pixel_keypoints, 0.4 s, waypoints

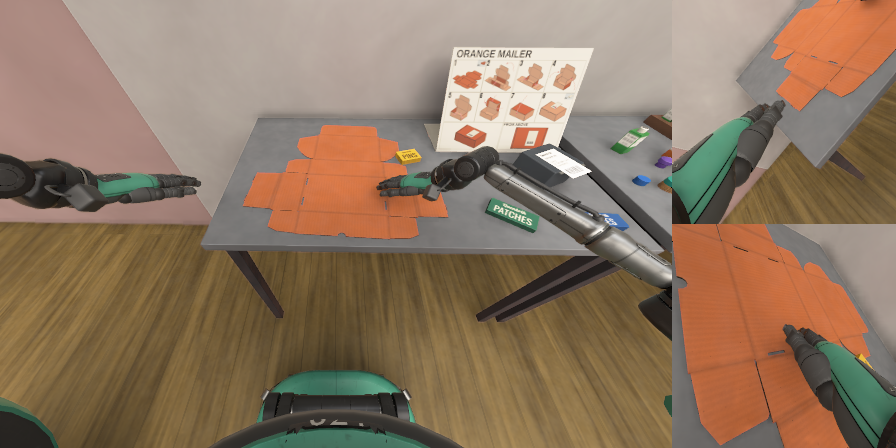R 195 -41 621, 4 65 76, -64 -57 52, 29, tips 55 104 75, 26 143 97, 4 153 102, -18 145 98, -39 120 89. L -349 -8 459, -2 63 78, -31 73 -61, 30, tips 55 -104 75, 26 -143 97, 4 -153 102, -18 -145 97, -39 -120 89. Base. Head 0 43. Camera 1255, 0 -61 -79

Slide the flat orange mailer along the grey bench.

R576437540572492538561481530t500500500i500500500m500500500r500500500l500503496 L361410647375487622393464617t500500500i500500500m501501501r500500500l500497496 B500500500
